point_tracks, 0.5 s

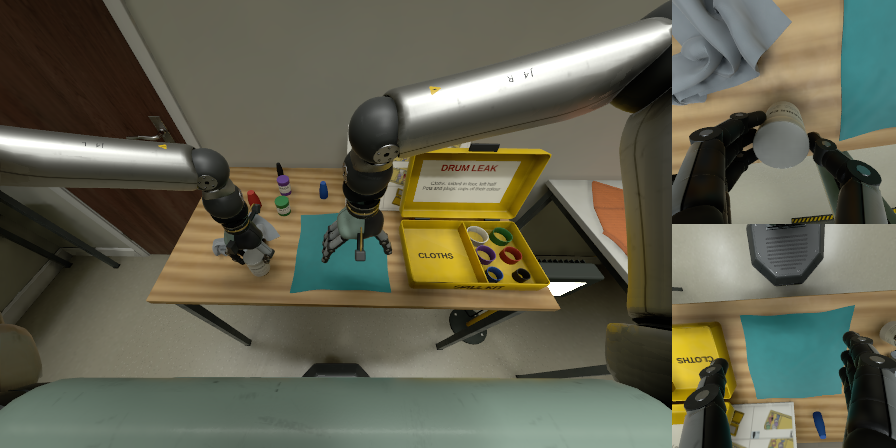R 48 60 530, 0 62 79, -100 0 0, 126, tips 0 -75 145, 23 74 147, 0 74 147, -23 74 147. L -232 94 647, 0 62 79, 96 21 -16, 53, tips 0 33 144, 23 -28 146, 0 -37 147, -23 -31 146. Base. Head 0 52. Camera 653, 0 -61 -79
0: (359.9, 215.9, 0.435)
1: (386.4, 248.4, 0.530)
2: (324.6, 248.3, 0.530)
3: (0.000, -0.075, 0.145)
4: (0.023, 0.074, 0.147)
5: (0.000, 0.074, 0.147)
6: (-0.023, 0.074, 0.147)
10: (240.9, 231.2, 0.552)
11: (266.0, 258.6, 0.641)
12: (243.2, 252.7, 0.653)
13: (0.000, 0.033, 0.144)
14: (0.023, -0.028, 0.146)
15: (0.000, -0.037, 0.147)
16: (-0.023, -0.031, 0.146)
base: (0.000, 0.000, 0.000)
head: (0.002, 0.906)

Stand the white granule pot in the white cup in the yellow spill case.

0: (360.1, 216.0, 0.435)
1: (386.5, 248.5, 0.529)
2: (324.7, 248.4, 0.530)
10: (236.9, 216.9, 0.521)
11: (262.6, 244.1, 0.617)
12: (241.4, 245.3, 0.615)
13: (0.000, 0.022, 0.142)
14: (0.023, -0.026, 0.145)
15: (0.000, -0.024, 0.145)
16: (-0.023, -0.026, 0.145)
